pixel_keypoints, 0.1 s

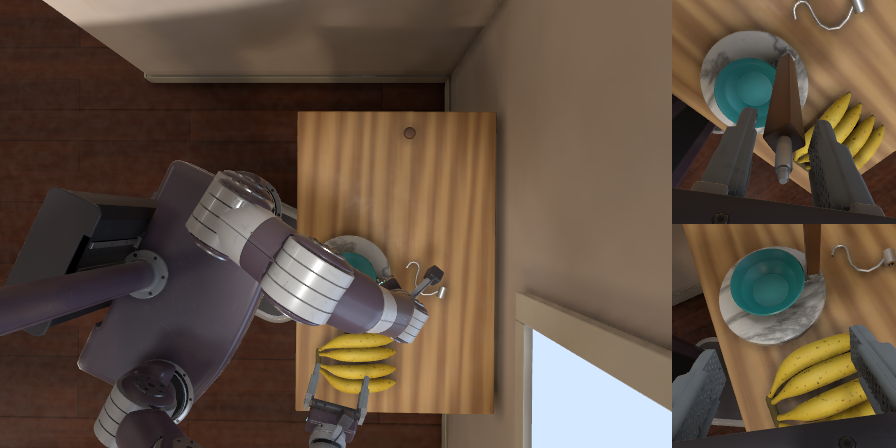R 10 323 1142, 18 -67 72, 97 25 -1, 94. L 109 145 1085, 1 -2 100, 52 85 1, 40. Base. Camera 2172, -3 1 -100

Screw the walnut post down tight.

R493807500478717500530738500 L559622500566619500540595500 B500500500
